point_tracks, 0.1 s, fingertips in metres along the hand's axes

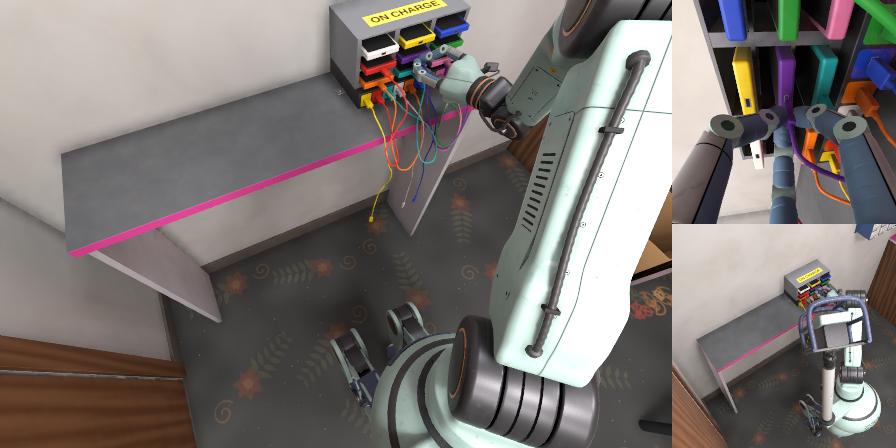R 198 -368 689, -58 -65 50, -34 75 57, 3, tips 0 -4 145, 7 11 147, -10 5 147. Base. Head -25 62. Camera 1389, 0 -47 -88
0: (463.6, 83.0, 0.628)
1: (424.6, 55.7, 0.682)
2: (419.5, 66.4, 0.695)
3 thumb: (0.000, -0.004, 0.145)
4 index: (0.007, 0.011, 0.147)
5 middle: (-0.010, 0.005, 0.147)
base: (0.000, 0.000, 0.000)
head: (-0.436, 1.081)

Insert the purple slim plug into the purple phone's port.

0: (461.5, 80.5, 0.631)
1: (422.5, 54.0, 0.685)
2: (418.0, 63.5, 0.696)
3 thumb: (0.000, 0.012, 0.136)
4 index: (-0.004, -0.005, 0.137)
5 middle: (-0.007, 0.003, 0.145)
head: (-0.434, 1.079)
